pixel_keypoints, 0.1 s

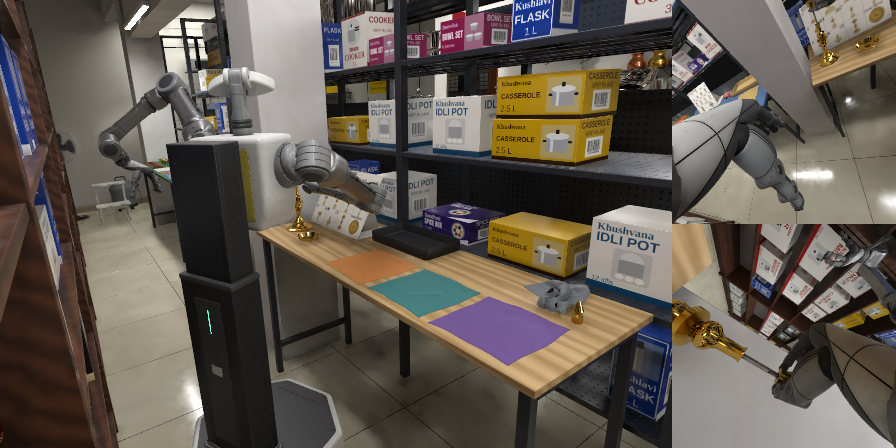R -196 -244 2012, -13 -24 96, -99 6 -11, 10, tips 15 31 134, 17 67 135, 7 49 68, -11 46 60. L -792 -132 1781, 6 96 28, -55 26 -79, 104, tips 9 10 133, 25 -112 135, 7 -113 135, -11 -113 131. Base. Camera 597, -6 -96 -28

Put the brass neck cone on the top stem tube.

R459424499460421500457422500t496513496i502488496m500500500r500499501 L306409500298456500324447500 B500500500
